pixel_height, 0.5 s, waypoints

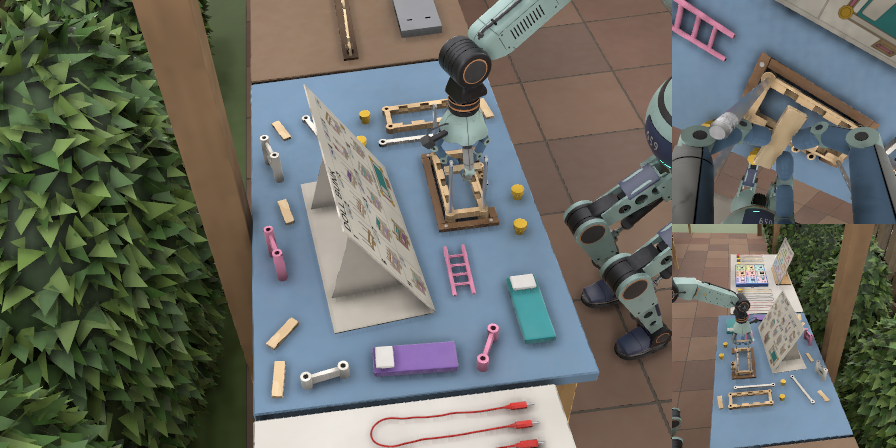R 154 1063 1175, 0 100 -3, -8 3 100, 22, tips 0 -23 132, 14 9 131, -14 9 131. Base. Camera 1164, -7 71 70, 100 10 0

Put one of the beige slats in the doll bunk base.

R461191036500500500485t500507496i500494498m499495499
